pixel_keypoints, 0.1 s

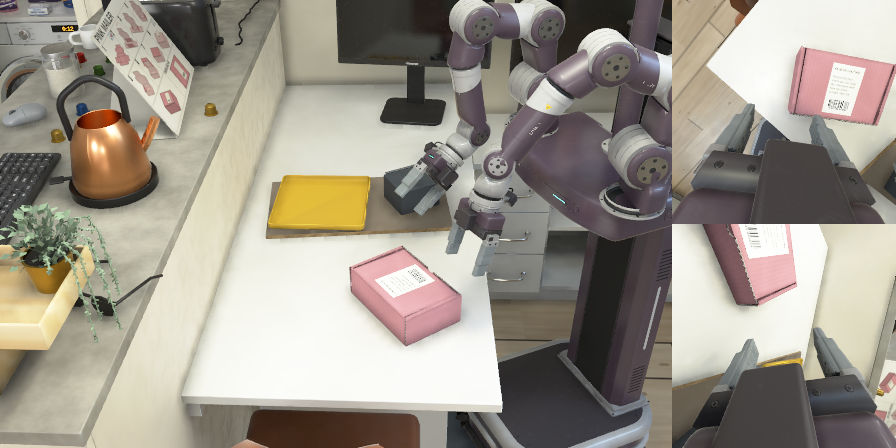R 182 -57 1844, -66 75 5, -57 -46 -68, 80. L 271 73 1597, -22 88 42, -49 -47 73, 80. Base. Camera 1164, -5 -83 -56

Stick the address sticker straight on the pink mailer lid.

done
